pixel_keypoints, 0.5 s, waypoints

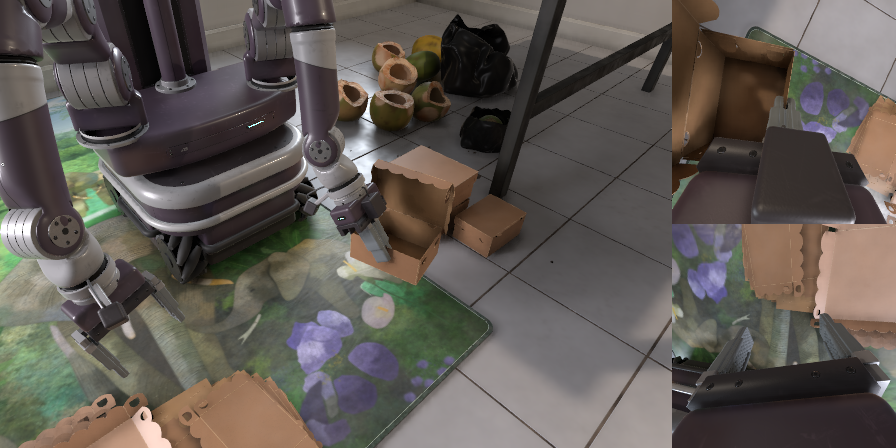R -278 170 653, 26 72 64, -59 64 -49, 94. L 87 54 812, 48 83 29, -53 54 -66, 4. Camera 740, 1 -77 -64

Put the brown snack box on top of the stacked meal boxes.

R263593500341627500280716500 L541360611562444605568437597
